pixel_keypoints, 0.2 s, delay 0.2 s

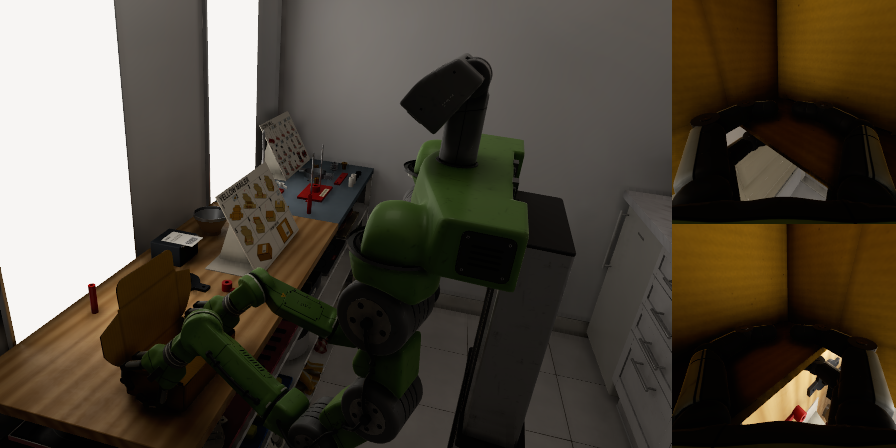R -364 283 1321, -70 53 48, -63 -77 -8, 12, tips 19 -14 131, 18 14 131, -18 14 130, -18 -14 131. L -436 364 1112, -68 59 44, 67 74 4, 12, tips 19 15 131, 18 -14 130, -18 -14 130, -18 14 131. Base. Camera 848, 8 -91 -40

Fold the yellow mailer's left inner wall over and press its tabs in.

R390635508366672507357654506t499500500i500500500m500501500r500500500 L336712510305756501298741503t500498499i500499500m500500500r500500500 B500500500
